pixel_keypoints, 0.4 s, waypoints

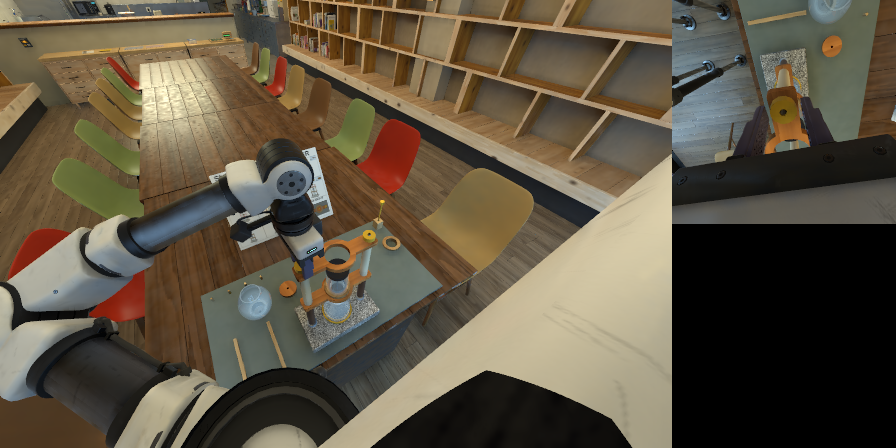R -70 82 476, 0 69 72, -56 -60 57, 39. Base. Head -32 46. Camera 1465, 0 -69 -72

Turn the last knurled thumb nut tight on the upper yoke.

R457496498475569508454547489 B500500500
